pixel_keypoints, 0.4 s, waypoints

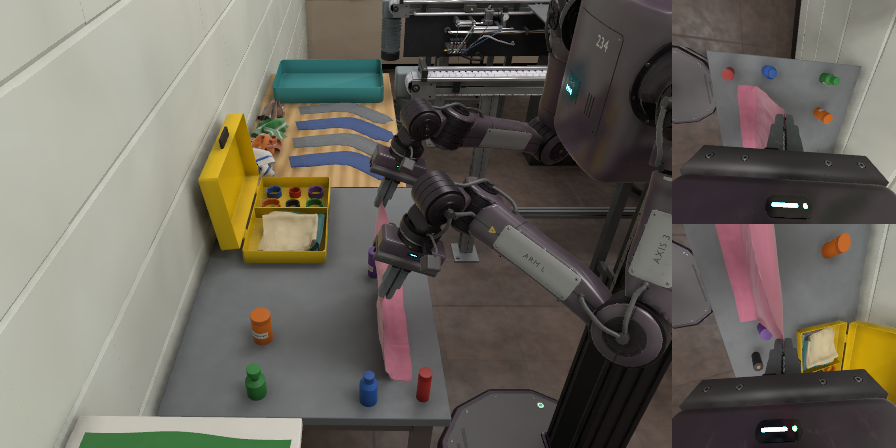R 99 -49 1182, -33 76 56, -95 -28 -17, 2. L 90 117 952, -33 76 56, -94 -28 -17, 2. Base. Camera 905, -2 -81 -59

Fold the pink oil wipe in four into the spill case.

R554411511536478510530476511 L562537515532608514541612513 B500500500
